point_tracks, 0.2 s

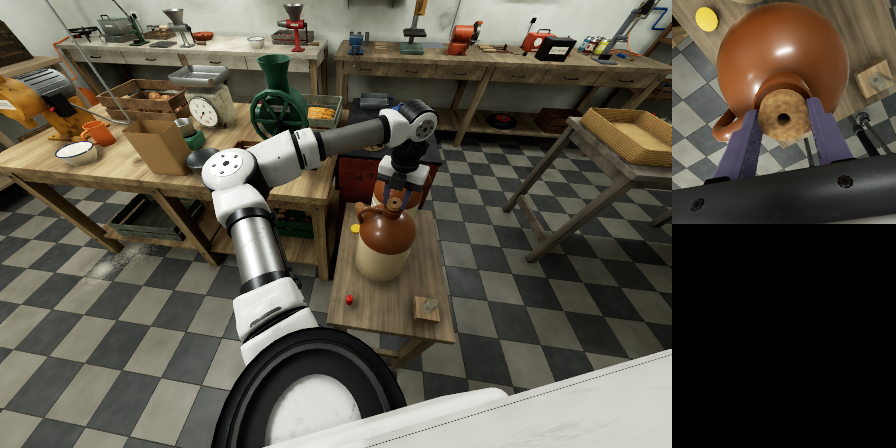R 163 -61 619, 1 65 76, 88 35 -31, 40. Base. Camera 749, 0 -65 -76
0: (403.5, 164.1, 0.528)
1: (383.6, 197.6, 0.629)
2: (404.5, 204.5, 0.610)
base: (0.000, 0.000, 0.000)

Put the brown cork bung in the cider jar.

0: (403.4, 164.1, 0.528)
1: (381.3, 196.9, 0.631)
2: (406.8, 205.3, 0.608)
